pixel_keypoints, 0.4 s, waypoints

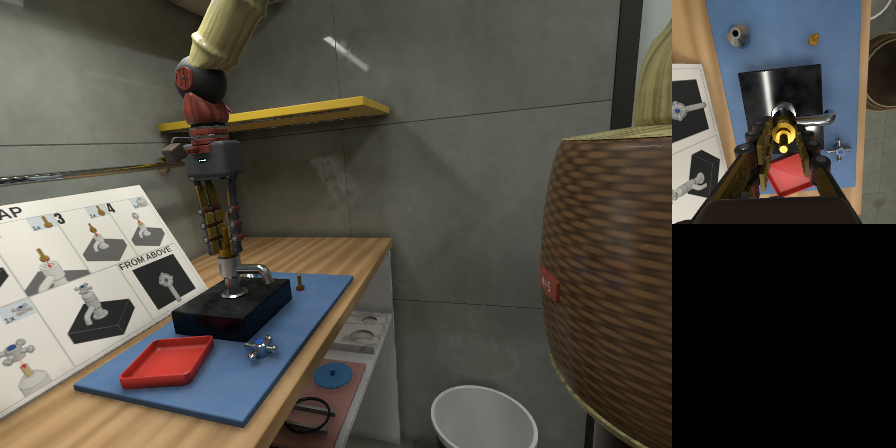R -201 33 634, 8 97 22, 92 1 -39, 28. Base. Camera 1131, -9 -97 -21

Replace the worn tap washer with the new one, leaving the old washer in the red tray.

R380428499379529471401522529 B500500500
